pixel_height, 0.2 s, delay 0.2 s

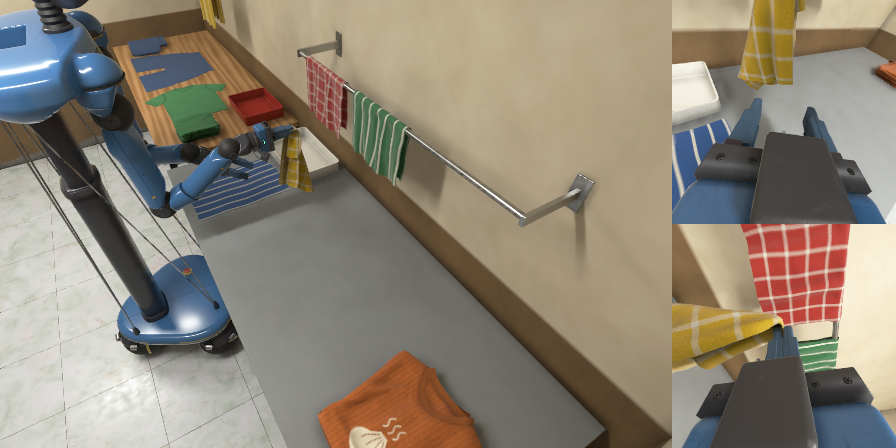R -173 725 1229, 87 -4 50, -3 -100 -2, 3. L -354 911 1239, 95 31 -10, -10 1 -99, 60. Base. Camera 1133, -1 70 72, 100 1 0

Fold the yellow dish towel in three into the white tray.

R288128409500500500502 L247169223 B500500500
